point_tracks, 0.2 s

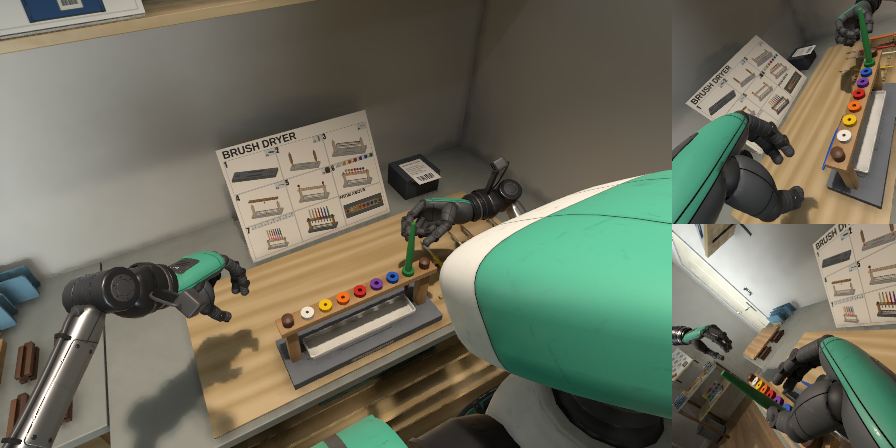R 164 24 785, -55 66 -51, -83 -34 45, 23, tips 15 28 124, 24 65 126, 7 66 126, -10 40 66, -21 39 59. L -169 125 643, 26 65 72, -31 76 -57, 33, tips 15 -23 125, 24 -71 126, 6 -71 126, -10 -40 66, -22 -39 60. Base. Camera 763, -5 -75 -66
0: (443.0, 197.1, 0.846)
1: (428.1, 239.1, 0.776)
2: (408.2, 231.5, 0.795)
3: (0.015, 0.028, 0.124)
4: (0.024, 0.065, 0.126)
5: (0.007, 0.066, 0.126)
6: (-0.010, 0.040, 0.066)
7: (-0.021, 0.039, 0.059)
10: (192.3, 257.1, 0.557)
11: (223.1, 314.9, 0.628)
12: (238.0, 286.4, 0.659)
13: (0.015, -0.023, 0.125)
14: (0.024, -0.071, 0.126)
15: (0.006, -0.071, 0.126)
16: (-0.010, -0.040, 0.066)
17: (-0.022, -0.039, 0.060)
base: (0.000, 0.000, 0.000)

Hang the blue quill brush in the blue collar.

0: (449.7, 187.1, 0.833)
1: (434.0, 235.2, 0.779)
2: (414.2, 226.8, 0.797)
3: (0.015, 0.027, 0.124)
6: (-0.010, 0.041, 0.065)
7: (-0.021, 0.038, 0.059)
10: (192.2, 257.2, 0.557)
11: (222.9, 315.2, 0.628)
12: (238.0, 286.4, 0.658)
17: (-0.021, -0.039, 0.060)
